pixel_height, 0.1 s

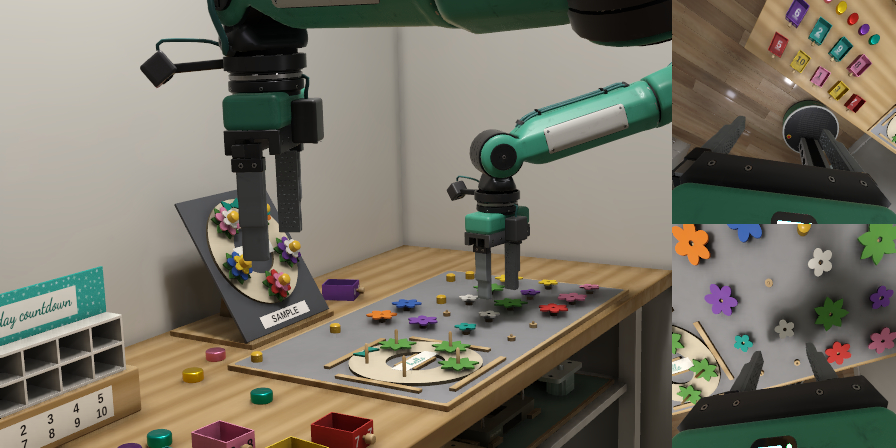R 238 412 1638, 0 100 0, 68 0 73, 63. L -60 173 912, 0 100 0, 19 0 98, 110. Base. Camera 483, -1 18 98, 100 4 0

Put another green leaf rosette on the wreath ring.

R504280067500503500500 L273230310500500500500 B500500500
